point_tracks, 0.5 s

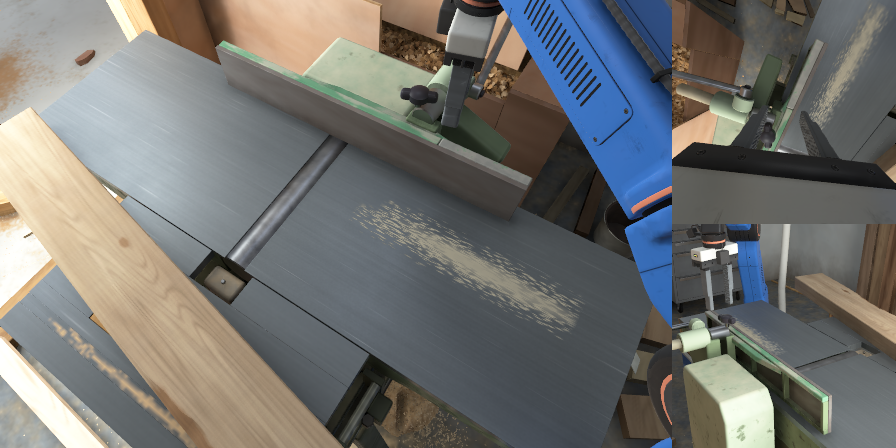R 183 -186 676, 6 49 87, -35 83 -44, 60. Camera 1486, -6 -49 -87
0: (471.7, 32.9, 0.571)
1: (461.0, 82.7, 0.693)
2: (449.1, 119.8, 0.658)

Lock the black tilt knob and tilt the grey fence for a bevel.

0: (498.3, 99.6, 0.600)
1: (489.3, 138.1, 0.720)
2: (467.1, 172.3, 0.690)
